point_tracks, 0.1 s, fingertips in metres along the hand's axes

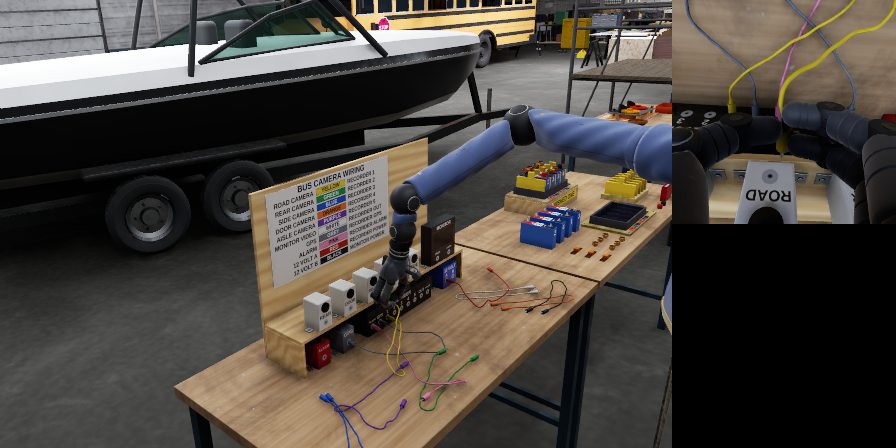R 167 249 1790, -11 88 47, -68 28 -67, 1, tips 0 -13 159, 15 8 159, -15 14 161. Base. Camera 1012, -5 -94 -35
0: (394.4, 270.5, 1.734)
1: (390.6, 301.3, 1.797)
2: (386.3, 303.9, 1.783)
3 thumb: (0.000, -0.013, 0.159)
4 index: (0.015, 0.008, 0.159)
5 middle: (-0.015, 0.014, 0.161)
base: (0.000, 0.000, 0.000)

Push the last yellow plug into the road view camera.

0: (392.3, 268.5, 1.752)
1: (388.5, 299.0, 1.816)
2: (384.7, 301.5, 1.802)
3 thumb: (0.000, 0.000, 0.150)
4 index: (0.015, -0.001, 0.154)
5 middle: (-0.015, 0.001, 0.153)
